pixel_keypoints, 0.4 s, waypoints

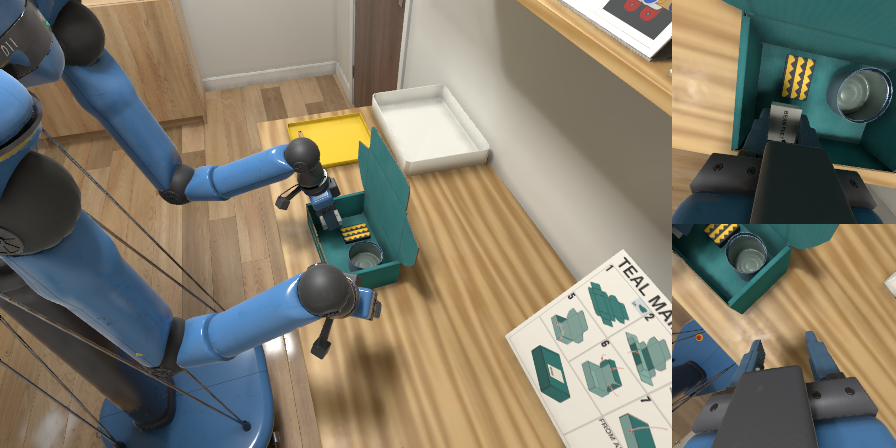R 45 161 821, 28 29 91, 94 13 -33, 60. L -14 -16 1069, 25 58 77, 29 72 -63, 39. Base. Camera 867, -2 -66 -75

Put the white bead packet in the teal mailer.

R506610501 L484465542497520541491499536 B500500500
